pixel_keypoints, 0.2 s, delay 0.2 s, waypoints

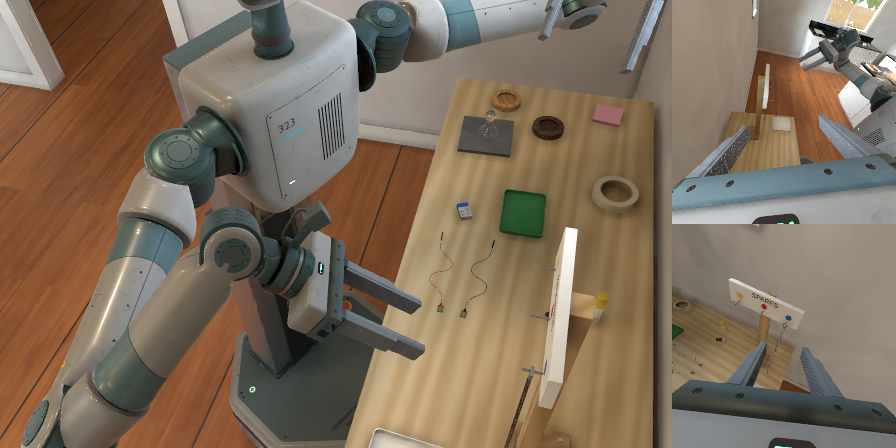R 96 132 825, 84 42 34, -4 67 -74, 63. L 388 -272 989, -37 93 1, -93 -37 -4, 128. Camera 2057, -7 -64 -76

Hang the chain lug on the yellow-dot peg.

R570624560641656536637718563 L776136500704210500791264500
